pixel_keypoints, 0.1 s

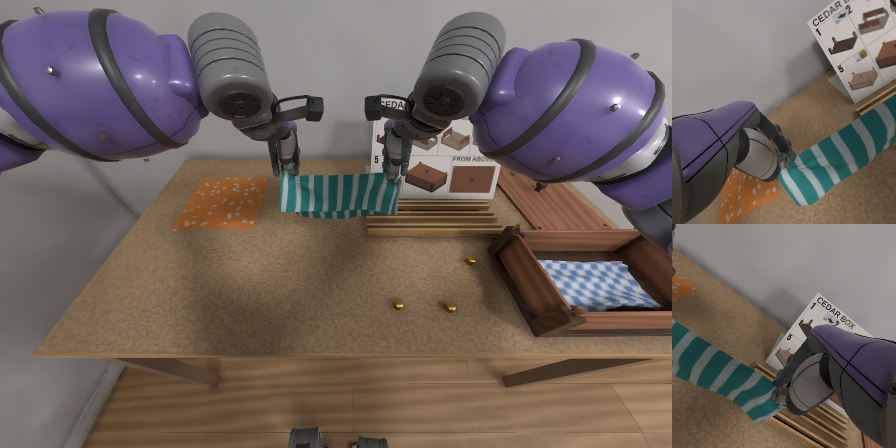R 107 -105 443, 0 66 75, -1 -75 66, 0, tips 16 36 123, 21 47 125, 4 44 124, -13 47 122. L -90 -103 442, 0 66 75, 1 75 -66, 0, tips 16 -52 119, 24 -54 125, 3 -52 125, -13 -48 122. Base. Head 0 49. Camera 522, 0 -66 -75

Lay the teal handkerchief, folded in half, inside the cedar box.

R565325501t503526488i497482491m502494496r500501500 L442326501453426501454417501t503484491i496516493m501506496r500500500 B495475500 E501500
